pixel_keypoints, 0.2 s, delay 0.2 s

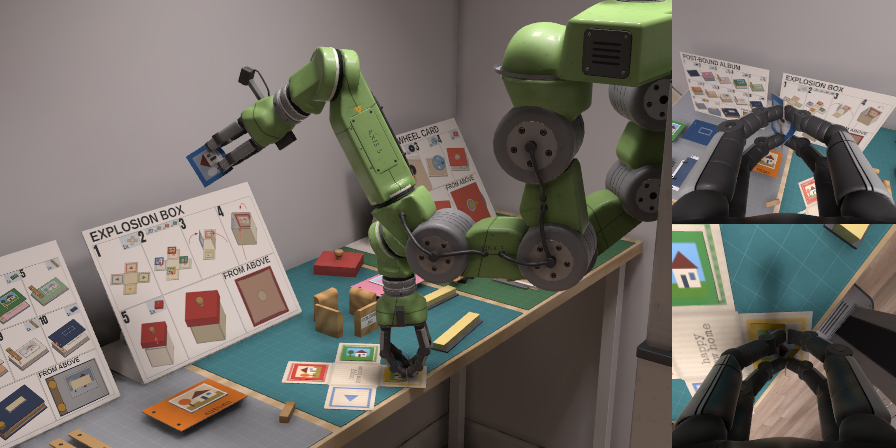R 129 260 1776, 10 94 31, 99 -7 -12, 0, tips 19 -3 145, 18 9 146, -18 7 147, -18 -4 146. L -188 -113 1591, -73 44 52, 43 -29 85, 0, tips 18 5 146, 18 -7 146, -18 -7 146, -18 5 146. Base. Camera 833, -1 -95 -32

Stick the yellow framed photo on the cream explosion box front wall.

R563626502564716501574715501t500510495i499481491m499476486r499515493 L436341500t500488494i501518490m501516492r501482491 B500500500
